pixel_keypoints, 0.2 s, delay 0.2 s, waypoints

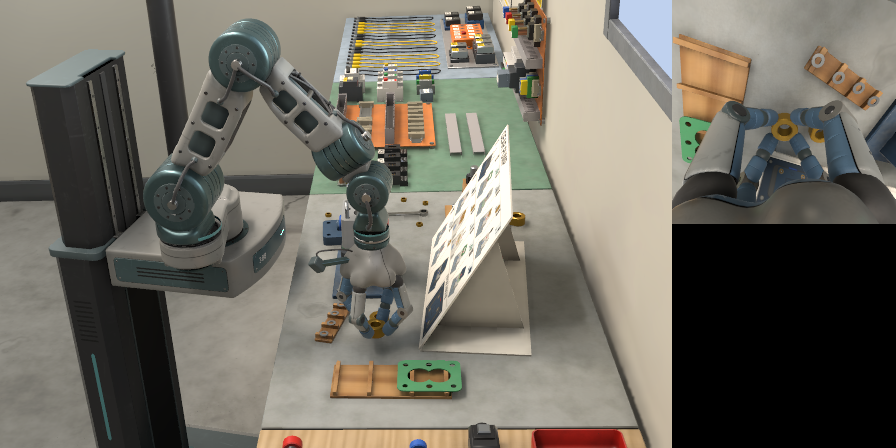R 68 173 1599, 5 89 44, 52 -40 75, 29, tips 0 -24 156, 25 0 156, 0 24 156, -25 0 156. Base. Camera 1713, -5 -90 -44

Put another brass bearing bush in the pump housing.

R532470505531569508537556502t500507498i487500495m500489495r512500495 B500500500
